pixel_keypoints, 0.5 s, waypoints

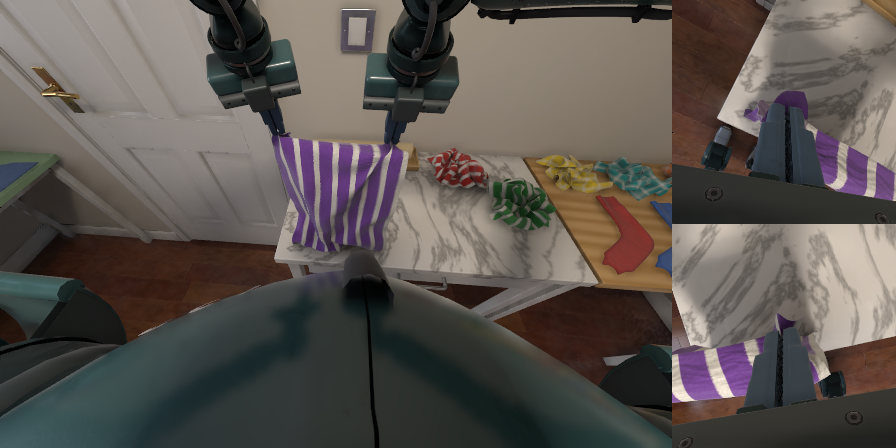R 97 -153 385, 3 31 95, 99 9 -6, 2. L -106 -174 398, 4 30 95, 98 -22 3, 2. Base. Head 6 54. Camera 1375, 0 -58 -81

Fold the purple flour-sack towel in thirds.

R563293717542371659555373659 L432281707458358653445362653 B500500500 E500500
